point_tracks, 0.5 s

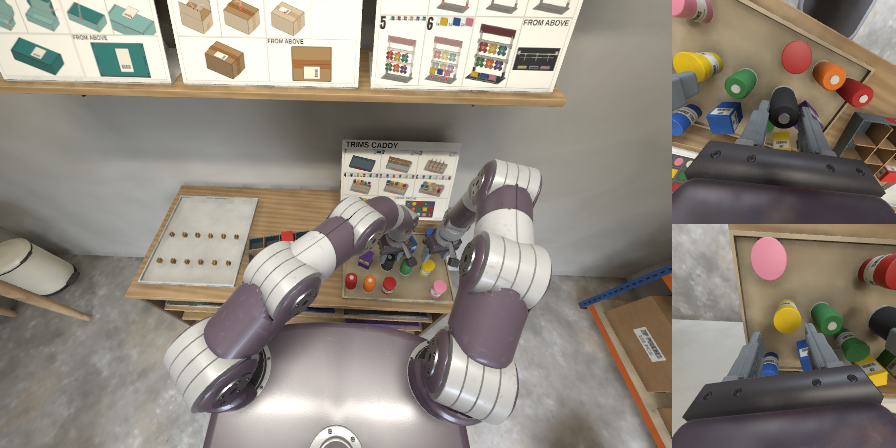R 339 113 913, 1 56 83, -98 15 -10, 57. L 182 114 895, 0 57 82, -99 14 -10, 41. Base. Camera 1755, 0 -57 -82
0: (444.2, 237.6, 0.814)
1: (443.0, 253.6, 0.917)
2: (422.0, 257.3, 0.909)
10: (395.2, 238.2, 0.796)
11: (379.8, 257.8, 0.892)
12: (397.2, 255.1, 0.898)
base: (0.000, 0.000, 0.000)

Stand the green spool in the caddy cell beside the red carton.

0: (429.7, 238.0, 0.814)
1: (430.1, 254.1, 0.917)
2: (408.9, 257.6, 0.910)
10: (379.4, 237.8, 0.766)
11: (366.7, 258.0, 0.862)
12: (381.4, 255.8, 0.867)
